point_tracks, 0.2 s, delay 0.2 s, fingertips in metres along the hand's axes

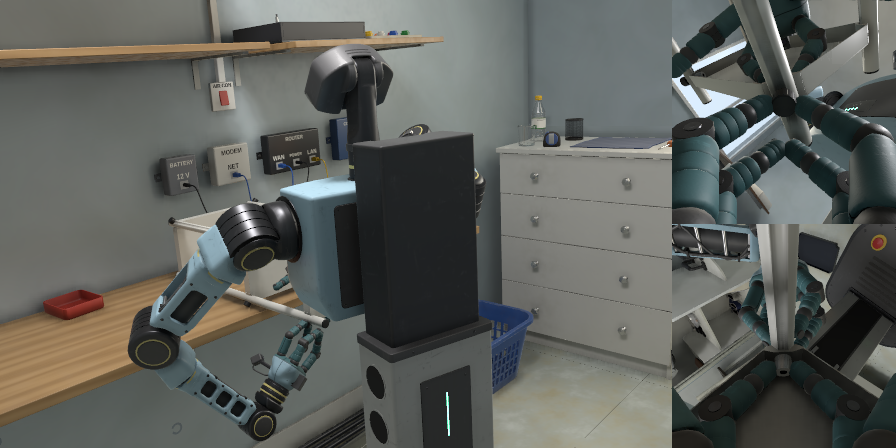R -63 189 1432, -14 84 -52, 59 50 64, 112, tips 19 -92 115, 19 92 115, -19 11 132, -19 -13 132. L -54 236 1393, 52 -81 27, -31 -47 -83, 12, tips 18 14 131, 19 -14 131, -19 -6 128, -19 7 129. Base. Camera 1346, -8 -97 -23
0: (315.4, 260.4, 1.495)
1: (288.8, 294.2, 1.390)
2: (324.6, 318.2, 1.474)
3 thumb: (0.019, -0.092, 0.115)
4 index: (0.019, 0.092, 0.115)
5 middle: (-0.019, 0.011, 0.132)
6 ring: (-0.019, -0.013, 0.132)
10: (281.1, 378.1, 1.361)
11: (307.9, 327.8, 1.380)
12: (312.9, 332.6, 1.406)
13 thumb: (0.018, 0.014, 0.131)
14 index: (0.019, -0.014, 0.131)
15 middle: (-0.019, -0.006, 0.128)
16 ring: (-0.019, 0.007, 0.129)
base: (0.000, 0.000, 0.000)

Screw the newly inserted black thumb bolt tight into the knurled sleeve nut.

0: (315.4, 260.2, 1.495)
1: (288.7, 294.0, 1.390)
2: (324.6, 318.0, 1.474)
4 index: (0.019, 0.092, 0.116)
5 middle: (-0.019, 0.000, 0.128)
6 ring: (-0.019, -0.001, 0.128)
10: (281.4, 378.5, 1.363)
11: (310.3, 329.8, 1.388)
12: (311.6, 332.0, 1.406)
13 thumb: (0.018, -0.015, 0.114)
14 index: (0.019, 0.027, 0.102)
15 middle: (-0.019, 0.025, 0.105)
16 ring: (-0.019, -0.024, 0.106)
